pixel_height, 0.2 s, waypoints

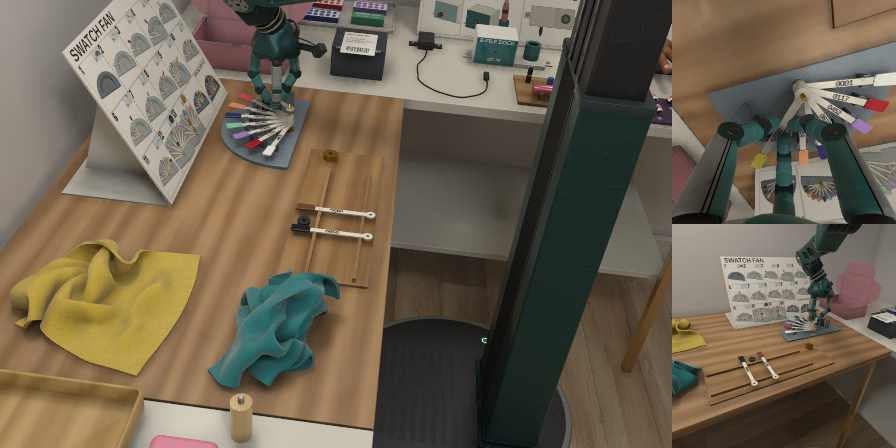R -76 704 1353, 0 100 0, -79 0 -61, 12, tips 0 -15 153, 12 7 152, -12 7 152. Base. Camera 766, 4 60 80, 100 -7 0

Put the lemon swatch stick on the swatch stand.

R273098056500500500488t500507497i498496498m501496499 B500500500
